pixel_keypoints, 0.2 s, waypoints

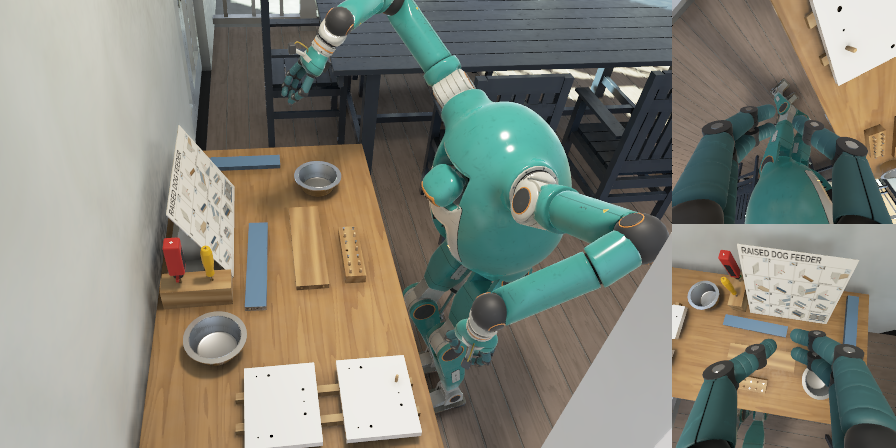R -122 -346 1546, -56 70 44, -32 -68 67, 15, tips 0 -17 146, 12 15 146, -12 15 146. L 296 292 1306, -1 52 85, -88 -41 24, 18, tips 0 18 145, 12 -17 147, -12 -17 146. Base. Camera 1283, 4 -73 -68

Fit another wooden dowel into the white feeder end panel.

R478253501456314499451302502t500500500i500500500m500500500 L639660500618681501637695500t500500500i500499500m500500500 B493518496
